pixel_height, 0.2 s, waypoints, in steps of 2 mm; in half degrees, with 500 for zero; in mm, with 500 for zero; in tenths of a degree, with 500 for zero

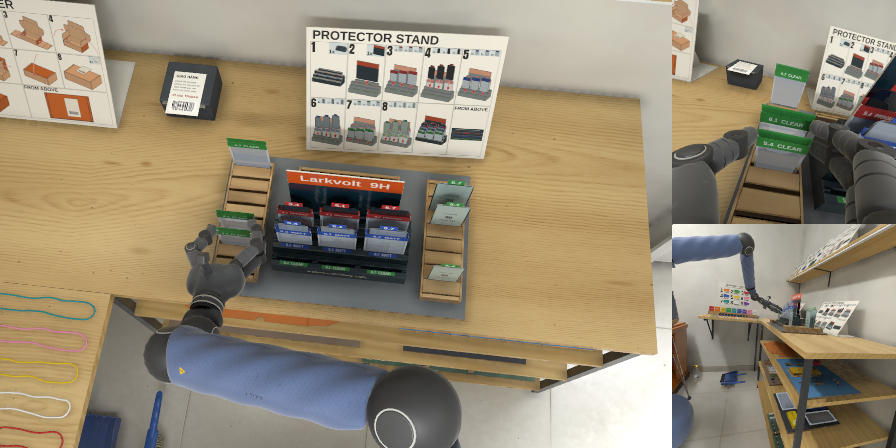R -216 1223 451, 12 42 90, 99 -15 -6, 67, tips 0 -45 176, 15 43 178, -15 45 178. Base. Camera 2200, 0 93 36, 100 0 0

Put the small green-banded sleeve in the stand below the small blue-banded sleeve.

R231232489500500500483t500505500i500497500m500495500 B500500500
